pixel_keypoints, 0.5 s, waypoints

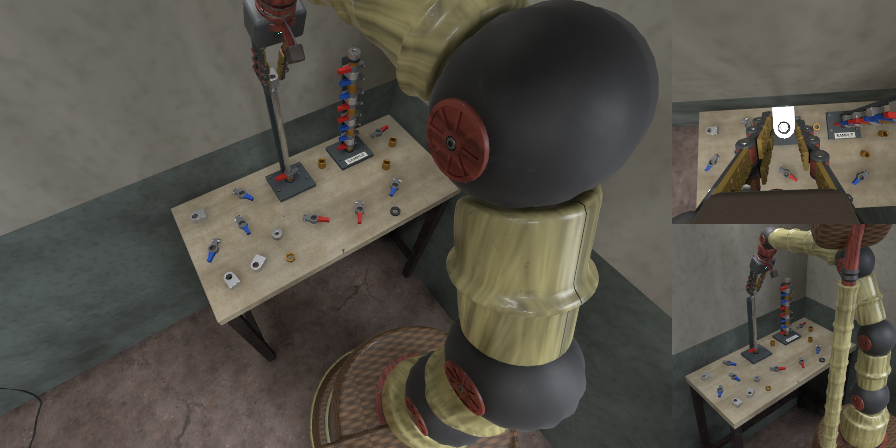R -134 -316 680, -22 16 96, 86 -43 27, 28. Base. Camera 1502, 0 -52 -85

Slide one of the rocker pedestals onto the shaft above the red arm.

R452347764442383727455376720 B500500500
